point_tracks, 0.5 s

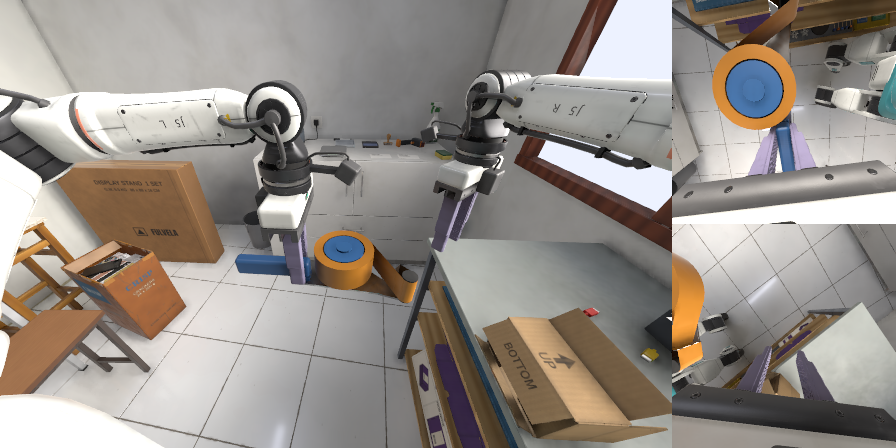R 229 31 464, 0 82 57, 79 -35 51, 46. L -66 84 404, 0 82 57, -7 57 -82, 22. Base. Head 24 34. Camera 484, 0 -82 -57
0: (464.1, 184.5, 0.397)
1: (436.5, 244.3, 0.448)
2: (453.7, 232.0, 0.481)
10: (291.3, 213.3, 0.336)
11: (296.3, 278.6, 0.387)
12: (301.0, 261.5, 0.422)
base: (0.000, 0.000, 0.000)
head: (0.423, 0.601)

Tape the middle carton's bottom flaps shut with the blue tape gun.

0: (465.4, 184.8, 0.396)
1: (437.4, 244.6, 0.447)
2: (454.6, 232.2, 0.480)
10: (292.0, 212.7, 0.336)
11: (298.6, 273.4, 0.396)
12: (300.8, 265.2, 0.412)
base: (0.000, 0.000, 0.057)
